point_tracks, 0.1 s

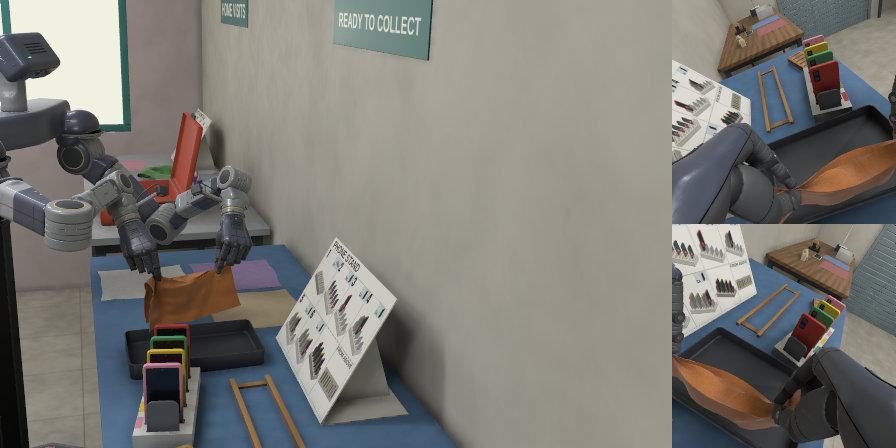R -430 123 1794, 22 90 38, 42 27 -87, 0, tips 14 40 123, 17 53 124, 7 45 63, -10 43 55, -22 42 50. L -286 113 1848, -29 94 16, -41 -27 87, 1, tips 16 -29 124, 18 -44 123, 6 -45 63, -10 -43 55, -22 -42 51. Base. Camera 820, 4 -96 -28
0: (139.6, 229.7, 1.749)
1: (154.8, 273.1, 1.803)
2: (156.5, 275.8, 1.786)
3: (0.014, 0.040, 0.123)
4: (0.017, 0.053, 0.124)
5: (0.007, 0.045, 0.063)
6: (-0.010, 0.043, 0.055)
7: (-0.022, 0.042, 0.050)
10: (232.1, 222.9, 1.830)
11: (218.0, 267.4, 1.857)
12: (220.3, 270.1, 1.840)
13: (0.016, -0.029, 0.124)
14: (0.018, -0.044, 0.123)
15: (0.006, -0.045, 0.063)
16: (-0.010, -0.043, 0.055)
17: (-0.022, -0.042, 0.051)
base: (0.000, 0.000, 0.000)

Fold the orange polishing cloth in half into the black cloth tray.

0: (139.2, 231.1, 1.742)
1: (154.5, 275.1, 1.794)
2: (155.7, 277.9, 1.776)
3: (0.017, 0.053, 0.118)
4: (0.019, 0.041, 0.119)
10: (233.0, 225.6, 1.810)
11: (218.7, 270.3, 1.839)
12: (220.6, 273.0, 1.821)
13: (0.017, -0.048, 0.118)
14: (0.021, -0.029, 0.115)
15: (0.006, -0.045, 0.062)
16: (-0.010, -0.044, 0.055)
17: (-0.021, -0.041, 0.051)
